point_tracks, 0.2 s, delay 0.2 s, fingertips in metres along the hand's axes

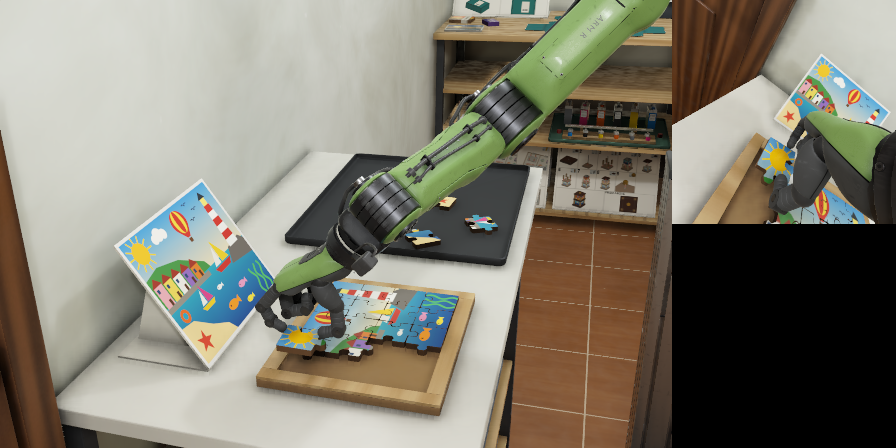R -44 150 1077, 1 91 42, -95 -12 27, 27, tips 16 19 107, 17 77 108, 7 45 63, -11 43 56. Base. Camera 623, -3 -91 -40
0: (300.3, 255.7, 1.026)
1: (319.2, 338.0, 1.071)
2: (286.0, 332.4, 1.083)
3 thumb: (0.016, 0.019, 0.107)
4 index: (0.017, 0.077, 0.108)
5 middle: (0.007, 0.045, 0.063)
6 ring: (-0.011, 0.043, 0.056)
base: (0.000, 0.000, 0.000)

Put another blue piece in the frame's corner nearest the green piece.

0: (300.2, 260.2, 1.030)
1: (313.7, 342.0, 1.075)
2: (291.0, 338.2, 1.084)
3 thumb: (0.015, 0.026, 0.104)
4 index: (0.018, 0.067, 0.105)
